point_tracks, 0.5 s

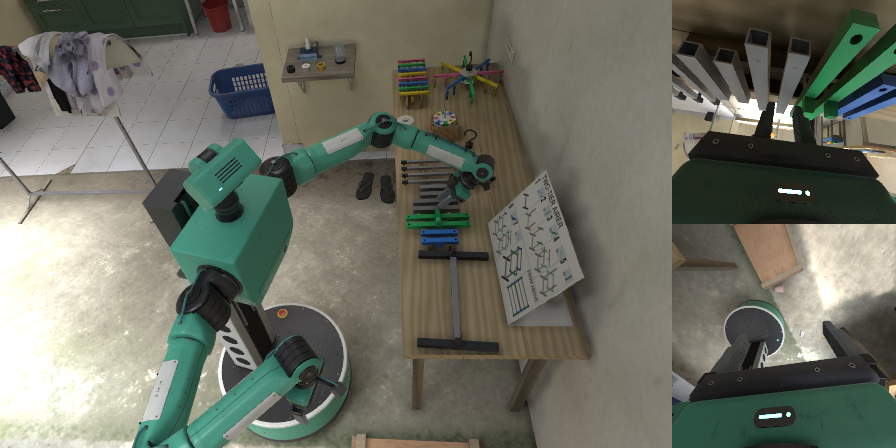R -56 412 1098, 11 65 75, -31 74 -60, 110. L 386 -84 1694, -56 52 65, -6 75 -65, 27. Base. Camera 1340, -11 -65 -75
0: (303.3, 374.6, 1.008)
1: (320.5, 369.7, 1.137)
2: (301.8, 422.0, 1.059)
10: (463.6, 181.5, 1.617)
11: (440.2, 205.0, 1.679)
12: (439.0, 195.8, 1.710)
base: (0.000, 0.000, 0.000)

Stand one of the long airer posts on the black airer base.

0: (303.4, 374.6, 1.008)
1: (320.6, 369.7, 1.137)
2: (301.8, 422.0, 1.059)
10: (463.0, 188.0, 1.641)
11: (440.0, 210.9, 1.703)
12: (438.8, 201.7, 1.734)
